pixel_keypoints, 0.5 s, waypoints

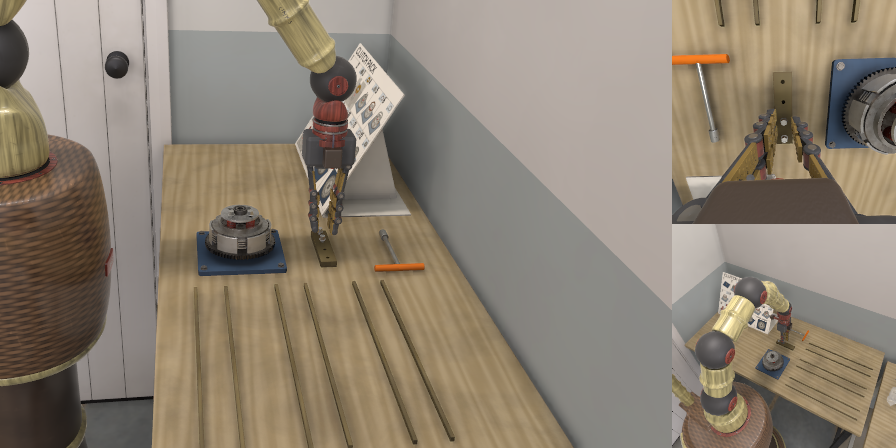R -23 -6 1521, -6 90 44, -98 3 -20, 21. Base. Camera 1544, 6 -90 -44

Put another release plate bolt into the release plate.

R491422506 B500500500
